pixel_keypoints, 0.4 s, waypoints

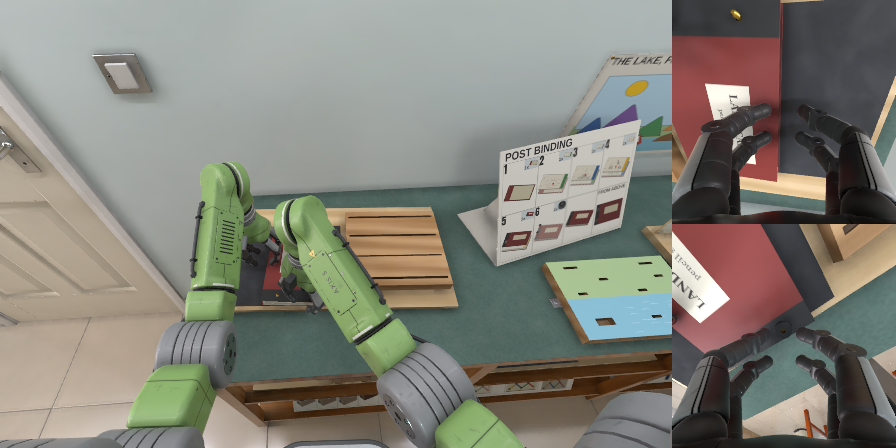R -67 165 726, -4 67 74, 83 43 -35, 27, tips 19 -22 147, 18 22 146, -18 22 147, -18 -22 147. L -182 80 814, 13 63 77, -99 7 10, 28, tips 18 22 146, 18 -22 147, -18 -22 146, -18 21 147. Base. Camera 730, 0 -63 -77

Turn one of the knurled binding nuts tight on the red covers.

R472563500466613481486604518i500500500m500499499r500500500 L412502501418547502438545501i500499500m500500500r500500500 B500500500
